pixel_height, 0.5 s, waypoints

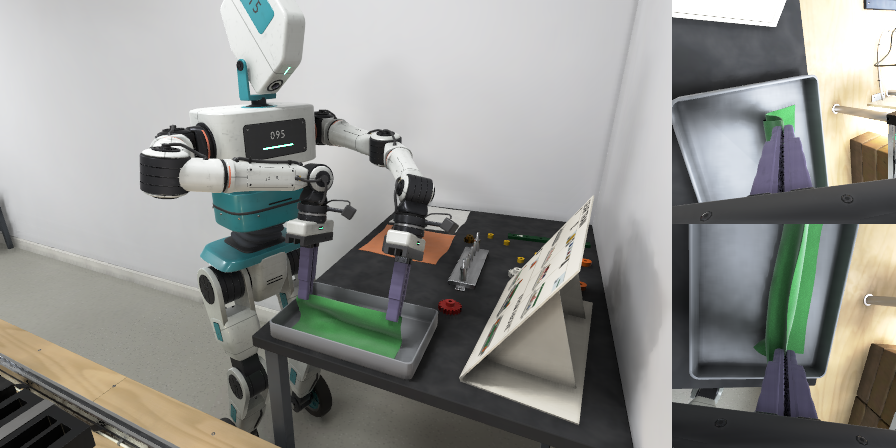R -82 463 801, -12 96 -23, -45 -26 -85, 2. L 104 464 707, -21 89 -41, -41 -46 -79, 2. Base. Camera 538, -1 35 94, 100 3 0

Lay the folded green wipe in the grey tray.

R313298040504500497501 L398320039508500496499 B500500500
